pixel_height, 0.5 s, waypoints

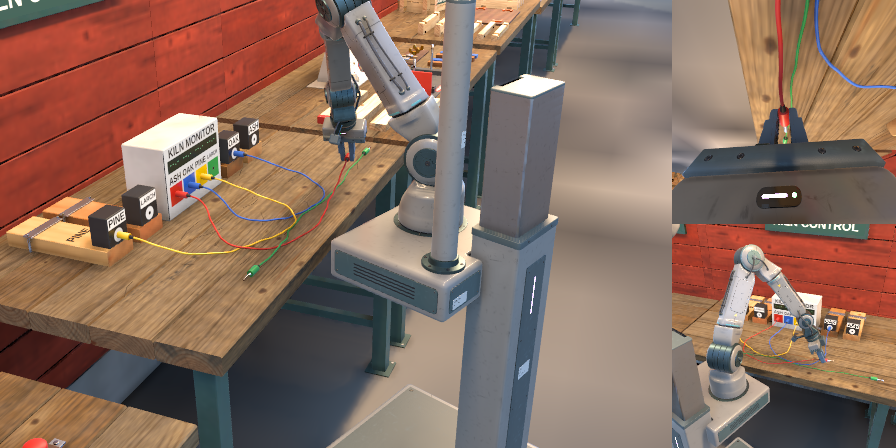R 31 770 2030, 9 91 41, -98 1 19, 14. Base. Camera 856, 0 43 90, 100 0 0

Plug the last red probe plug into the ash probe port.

R319143094499435500486 B500500500
